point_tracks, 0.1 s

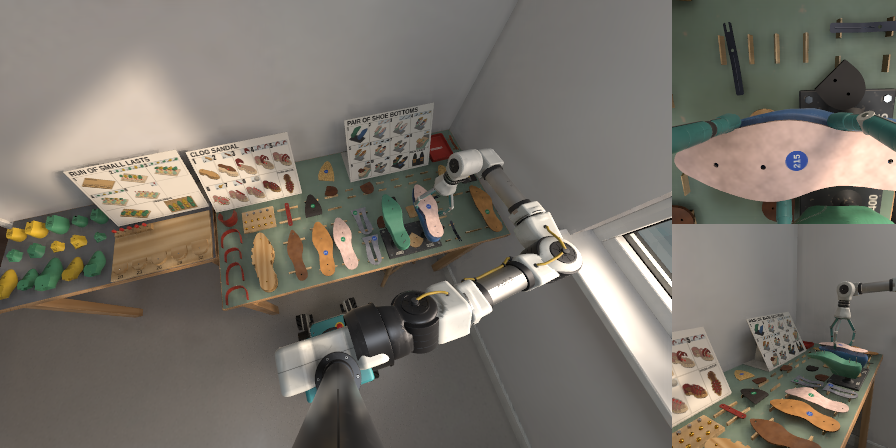R 399 -85 1076, -4 38 92, -29 88 -37, 94, tips 0 -53 200, 46 26 200, -46 27 200. Base. Camera 1878, -1 -41 -91
0: (440.1, 189.2, 0.965)
1: (430.0, 192.1, 1.097)
2: (426.0, 214.7, 1.055)
3: (0.000, -0.053, 0.200)
4: (0.046, 0.026, 0.200)
5: (-0.046, 0.027, 0.200)
base: (0.000, 0.000, 0.000)

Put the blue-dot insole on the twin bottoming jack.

0: (438.6, 191.1, 0.978)
1: (428.8, 194.1, 1.110)
2: (424.9, 215.8, 1.069)
3: (0.000, -0.052, 0.200)
4: (0.045, 0.026, 0.200)
5: (-0.044, 0.025, 0.200)
